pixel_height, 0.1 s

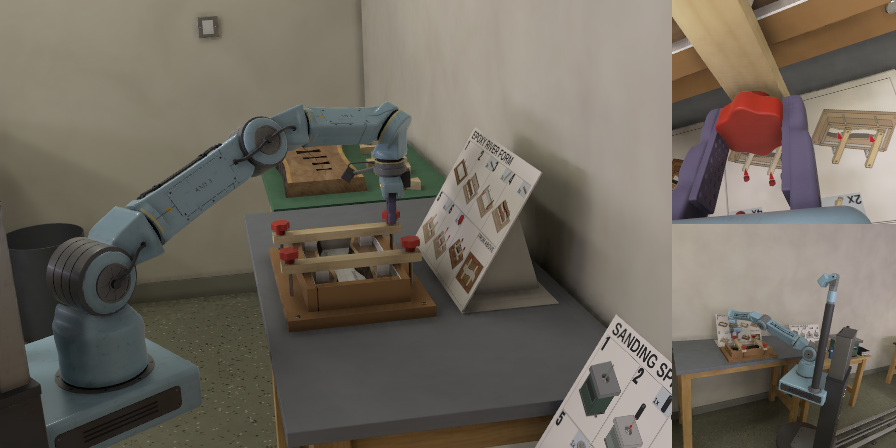R 92 580 1859, -1 100 0, -2 0 100, 33. Base. Camera 693, -1 31 95, 100 5 0

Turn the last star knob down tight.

R393212112500549500468 B500500500
